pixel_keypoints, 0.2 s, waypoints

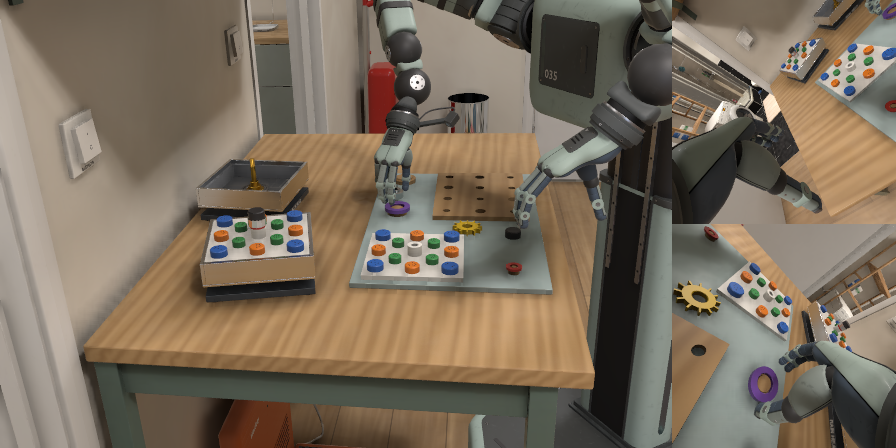R 115 -61 1388, 5 91 41, -52 38 -77, 57, tips 13 4 104, 20 74 105, 5 74 105, -8 34 56. L 284 -12 933, 5 91 40, 100 -3 -6, 81, tips 13 10 103, 18 -89 104, 3 -89 105, -11 -90 102. Base. Camera 563, -5 -91 -40

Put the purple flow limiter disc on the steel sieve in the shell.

R559370502570449503550472500t500500500i500499500m500499500r500500500 L729347500
